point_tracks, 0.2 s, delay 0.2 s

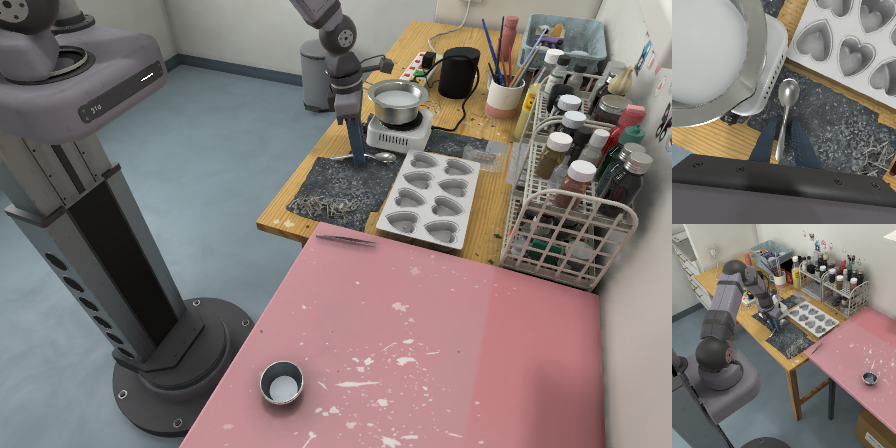R 55 -165 961, 19 70 68, -9 71 -70, 28. Camera 581, -1 -71 -71
0: (350.2, 106.4, 0.879)
1: (359.2, 146.6, 0.978)
2: (358.1, 158.7, 0.944)

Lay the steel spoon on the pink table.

0: (350.4, 106.2, 0.879)
1: (359.1, 149.9, 0.968)
2: (358.6, 154.9, 0.954)
